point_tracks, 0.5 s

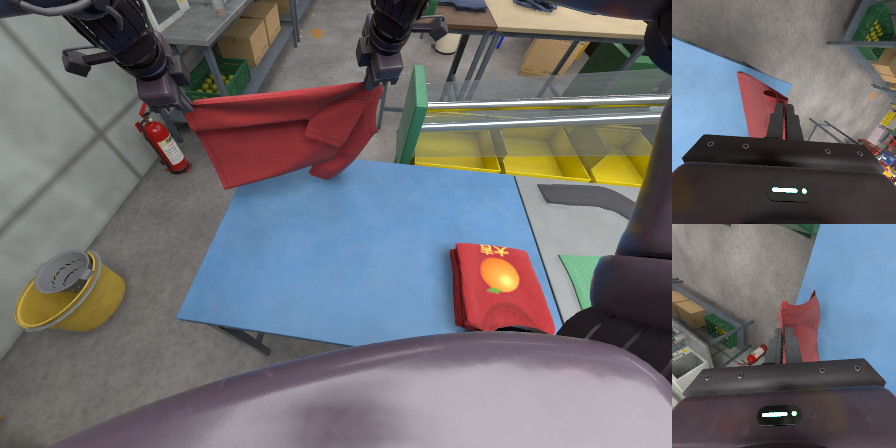R 75 -314 568, -11 8 99, 19 98 -6, 4. L -309 -244 521, -11 7 99, -19 -98 5, 3. Base. Camera 622, 0 -55 -83
0: (384.8, 38.8, 0.449)
1: (367.6, 76.5, 0.568)
2: (369.7, 86.6, 0.567)
10: (147.4, 62.2, 0.402)
11: (182.8, 97.9, 0.522)
12: (184.6, 108.7, 0.520)
base: (0.000, 0.000, 0.000)

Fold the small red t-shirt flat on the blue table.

0: (391.6, 67.4, 0.455)
1: (373.3, 99.5, 0.575)
2: (375.1, 108.0, 0.574)
10: (157.9, 93.6, 0.408)
11: (190.6, 122.3, 0.528)
12: (192.2, 132.0, 0.527)
